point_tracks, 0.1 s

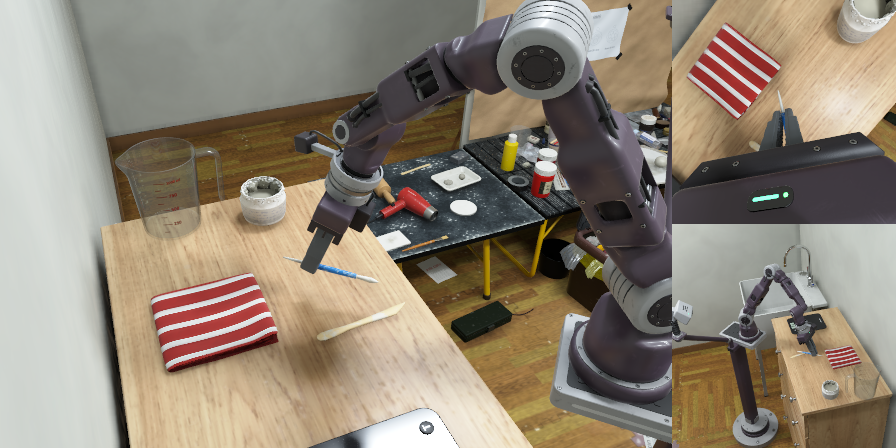R -35 54 897, -34 69 64, 29 -57 77, 7. Camera 641, -1 -81 -59
0: (339.2, 201.9, 0.820)
1: (308.3, 264.9, 0.886)
2: (314.1, 253.7, 0.907)

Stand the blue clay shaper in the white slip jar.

0: (324.2, 172.2, 0.840)
1: (285.8, 230.2, 0.905)
2: (289.6, 222.4, 0.921)
